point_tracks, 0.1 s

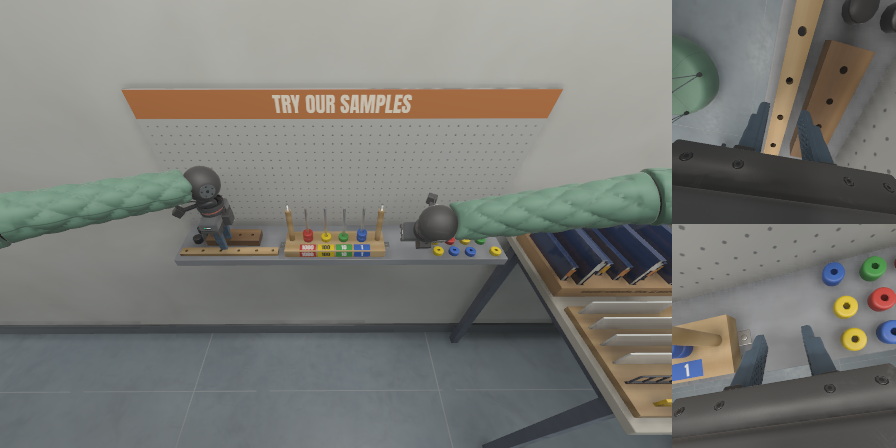R 232 39 829, 0 19 98, 100 0 0, 41. L -333 49 825, 0 72 70, 0 -70 72, 34. Base. Head 0 44. Camera 672, 0 -72 -70
0: (424.3, 229.3, 0.711)
1: (401.4, 236.0, 0.829)
2: (421.5, 235.9, 0.829)
10: (212.0, 209.4, 0.742)
11: (227.1, 232.8, 0.845)
12: (222.0, 246.1, 0.806)
base: (0.000, 0.000, 0.000)
head: (-0.009, 0.764)

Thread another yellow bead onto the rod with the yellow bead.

0: (440.1, 226.3, 0.731)
1: (415.6, 233.1, 0.849)
2: (435.2, 233.0, 0.849)
10: (212.1, 209.4, 0.742)
11: (227.2, 232.9, 0.845)
12: (222.1, 246.1, 0.806)
head: (-0.007, 0.763)
